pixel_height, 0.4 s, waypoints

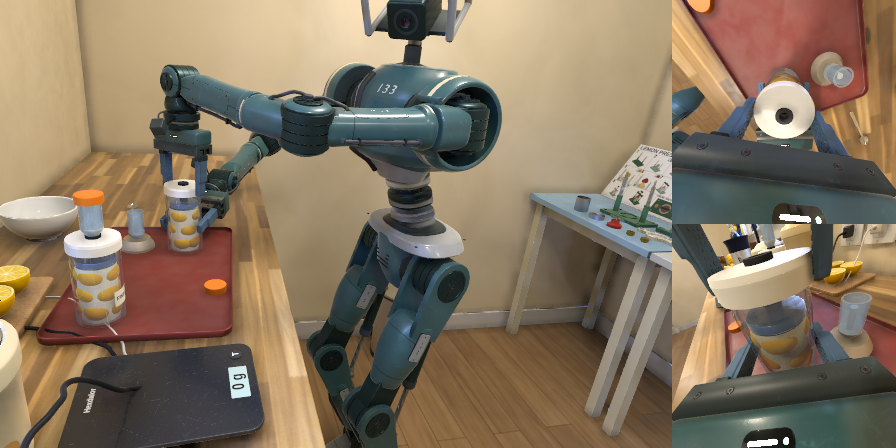R -296 369 908, -18 19 -96, -98 0 18, 72. L -294 287 915, -1 100 -1, -91 0 42, 76. Base. Camera 432, 3 35 94, 100 -8 0

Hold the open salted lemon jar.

R182223064500500500494 L183186142499593499493 B500500500
